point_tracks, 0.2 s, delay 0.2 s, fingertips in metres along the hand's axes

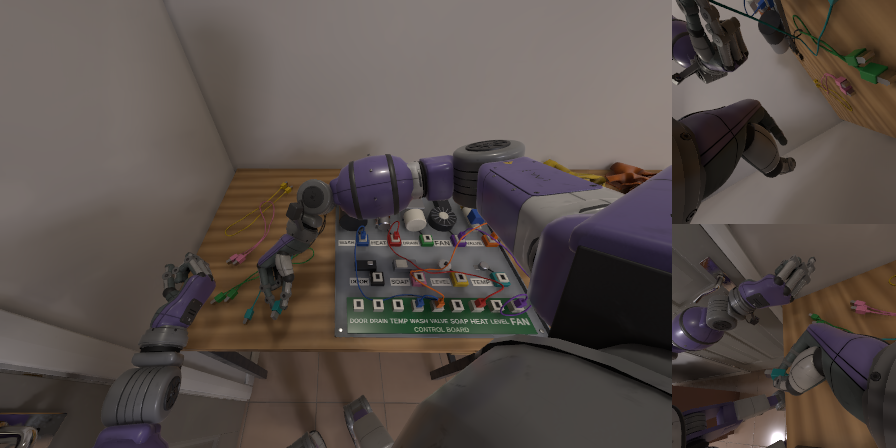R -115 156 446, 11 99 -13, -90 16 41, 2, tips 16 35 125, 16 59 126, 7 45 64, -10 43 57. L -322 82 465, -65 -61 46, -76 53 -38, 12, tips 15 -27 124, 15 -66 125, 6 -43 74, -10 -40 66. Base. Head -28 50. Camera 1409, 0 -64 -77
0: (272.9, 241.2, 0.462)
1: (281.8, 301.1, 0.442)
2: (273.1, 301.3, 0.450)
3 thumb: (0.016, 0.035, 0.125)
4 index: (0.016, 0.059, 0.126)
5 middle: (0.007, 0.045, 0.064)
6 ring: (-0.010, 0.043, 0.057)
10: (201.5, 307.9, 0.410)
11: (171.9, 267.3, 0.459)
12: (187.8, 258.1, 0.471)
13 thumb: (0.015, -0.027, 0.124)
14 index: (0.015, -0.066, 0.125)
15 middle: (0.006, -0.043, 0.074)
16 ring: (-0.010, -0.040, 0.066)
base: (0.000, 0.000, 0.000)
head: (-0.488, 0.871)

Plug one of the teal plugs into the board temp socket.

0: (294.8, 237.4, 0.475)
1: (302.6, 295.5, 0.425)
2: (297.6, 297.0, 0.439)
3 thumb: (0.017, 0.044, 0.121)
4 index: (0.017, 0.050, 0.123)
5 middle: (0.007, 0.044, 0.064)
6 ring: (-0.010, 0.043, 0.056)
10: (201.6, 308.0, 0.410)
11: (171.9, 267.4, 0.459)
12: (187.8, 258.2, 0.471)
14 index: (0.015, -0.066, 0.126)
